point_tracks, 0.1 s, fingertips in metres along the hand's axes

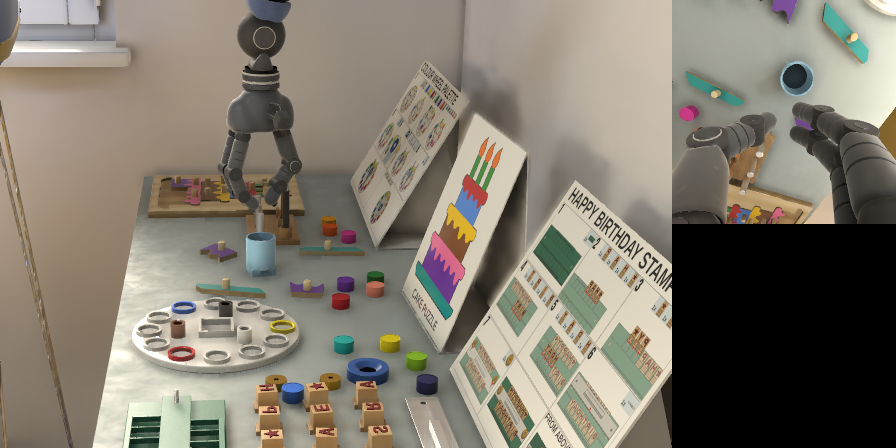R -125 -48 1848, -3 95 31, -90 11 -42, 16, tips 0 -20 177, 15 19 178, -15 18 178. Camera 648, 2 -95 -31
0: (259.6, 122.5, 1.812)
1: (269.2, 192.6, 1.856)
2: (249.0, 194.8, 1.841)
3 thumb: (0.000, -0.020, 0.177)
4 index: (0.015, 0.019, 0.178)
5 middle: (-0.015, 0.018, 0.178)

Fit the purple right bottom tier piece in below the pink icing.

0: (272.8, 136.0, 1.761)
1: (280.9, 207.0, 1.809)
2: (263.1, 210.8, 1.787)
4 index: (0.015, 0.018, 0.178)
